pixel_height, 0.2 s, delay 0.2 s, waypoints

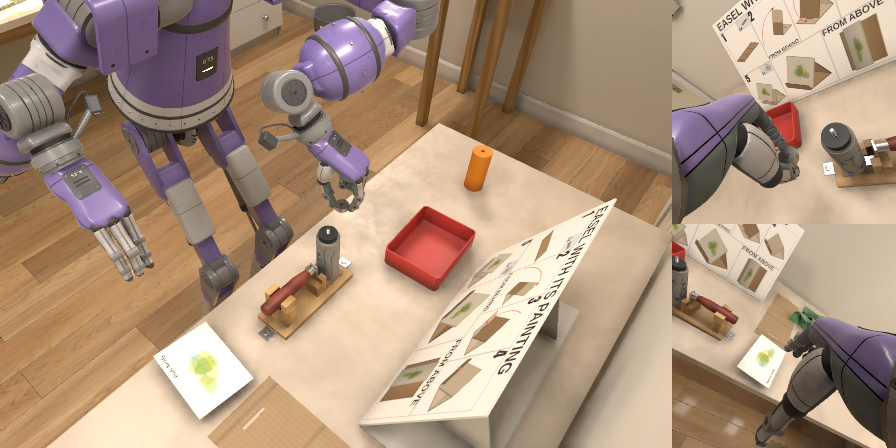R -305 594 506, 0 100 0, 72 0 -69, 96, tips 15 -12 123, 21 106 124, 4 106 125, -13 107 122. L 25 661 660, 0 100 0, -94 0 34, 10, tips 17 -29 124, 15 -63 125, 7 -45 63, -10 -43 56. Base. Camera 803, 1 74 68, 100 -2 0

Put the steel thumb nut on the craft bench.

R121241208 L354206042500502500490t499487496i502513496m500500500r500500500 B500500500
